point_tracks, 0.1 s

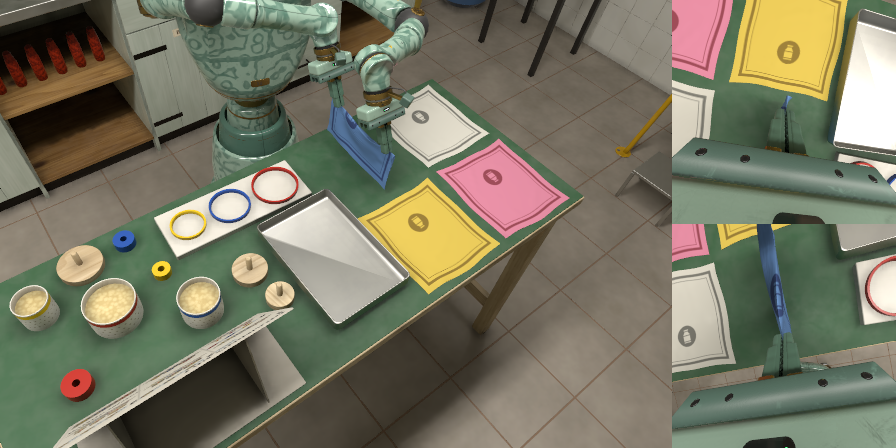R 7 -328 1405, 20 82 53, -80 45 -39, 2. L 127 -191 1310, 19 83 52, -81 43 -39, 2. Base. Camera 1905, 5 -60 -80
0: (328.2, 56.7, 1.341)
1: (340.8, 99.5, 1.409)
2: (334.4, 102.5, 1.401)
10: (378.3, 101.3, 1.248)
11: (382.2, 148.5, 1.306)
12: (388.9, 145.3, 1.314)
base: (0.000, 0.000, 0.000)

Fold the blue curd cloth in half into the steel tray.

0: (328.2, 56.7, 1.341)
1: (340.7, 99.6, 1.409)
2: (334.5, 102.4, 1.401)
10: (378.3, 101.3, 1.248)
11: (382.3, 148.5, 1.306)
12: (388.7, 145.4, 1.314)
